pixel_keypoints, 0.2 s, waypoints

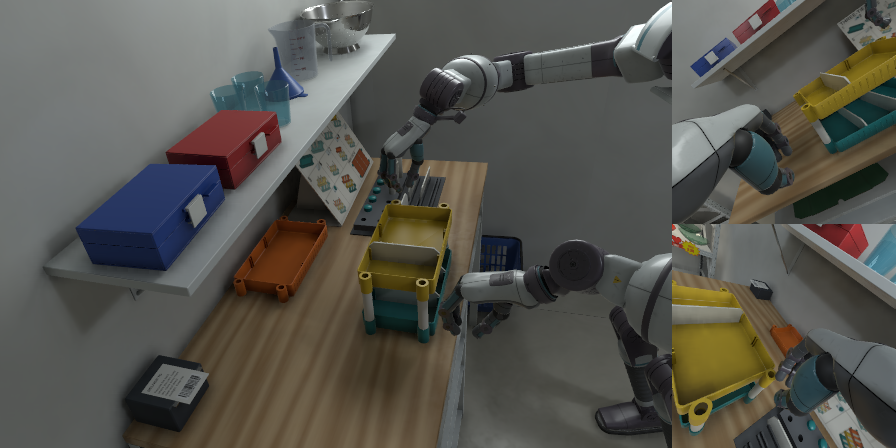R 176 -108 1343, 9 84 54, -95 23 -21, 14, tips 21 41 153, 34 75 154, 10 75 155. L 252 195 977, -16 77 61, 95 30 -13, 21, tips 21 -38 153, 33 -78 154, 9 -79 155. Base. Camera 883, -12 -82 -55

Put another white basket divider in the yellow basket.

R565375531573434528558438532t500500500i500500500m500500500 L651584500641657500619644501t500500500i500500500m500500500 B500500500
